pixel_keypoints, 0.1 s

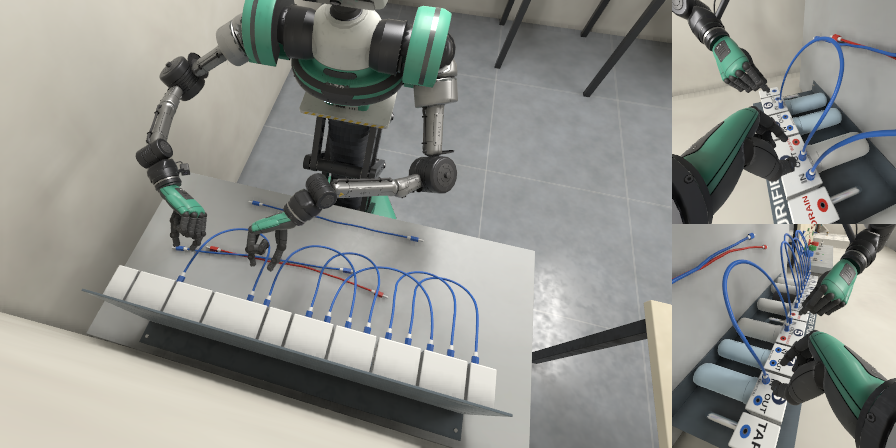R -364 47 864, -21 97 12, 96 23 -15, 15, tips 15 26 124, 15 68 125, 6 43 74, -10 40 66, -22 39 60. L -172 91 834, -22 97 13, 96 23 -15, 15, tips 15 -25 124, 15 -68 126, 6 -43 74, -10 -40 66, -22 -39 60. Base. Camera 1022, -2 -45 -89

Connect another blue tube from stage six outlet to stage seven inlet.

R357455500344526499355530501t500500500i500500501m500500500l500500500 L435482500434560499418554501t500500500i500500500m500500500r500500500l500500500 B496500500
